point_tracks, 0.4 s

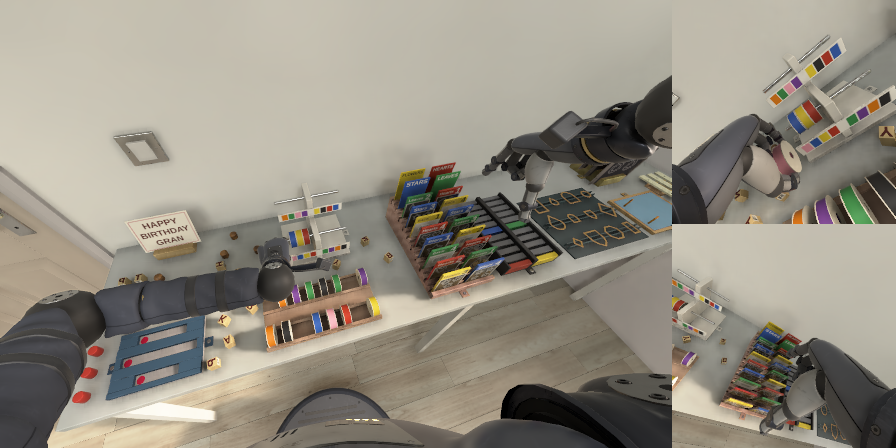R 299 -59 438, 0 64 77, -13 -76 64, 72, tips 15 -12 123, 16 105 124, 6 43 74, -10 40 67, -21 39 59. L -143 103 695, -7 44 90, 27 87 -41, 30, tips 15 -16 124, 15 -77 125, 6 -45 63, -10 -42 56, -22 -41 52. Base. Camera 1506, 0 -64 -77
0: (548.7, 125.9, 0.346)
1: (519.3, 208.5, 0.409)
2: (490.0, 173.3, 0.467)
3: (0.015, -0.012, 0.123)
4: (0.016, 0.105, 0.124)
5: (0.006, 0.043, 0.074)
6: (-0.010, 0.040, 0.067)
7: (-0.021, 0.039, 0.059)
10: (278.3, 244.1, 0.587)
11: (285.8, 268.1, 0.685)
12: (282.5, 251.4, 0.705)
13: (0.015, -0.016, 0.124)
14: (0.015, -0.077, 0.125)
15: (0.006, -0.045, 0.063)
16: (-0.010, -0.042, 0.056)
17: (-0.022, -0.041, 0.052)
base: (0.000, 0.000, 0.000)

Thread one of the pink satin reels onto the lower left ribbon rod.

0: (548.4, 126.0, 0.346)
1: (519.1, 208.5, 0.409)
2: (489.9, 173.4, 0.467)
4: (0.016, 0.106, 0.124)
6: (-0.010, 0.040, 0.066)
10: (268.3, 231.3, 0.635)
11: (275.6, 249.1, 0.741)
12: (273.5, 238.2, 0.752)
13: (0.016, -0.034, 0.121)
14: (0.017, -0.060, 0.122)
15: (0.006, -0.044, 0.063)
17: (-0.021, -0.042, 0.051)
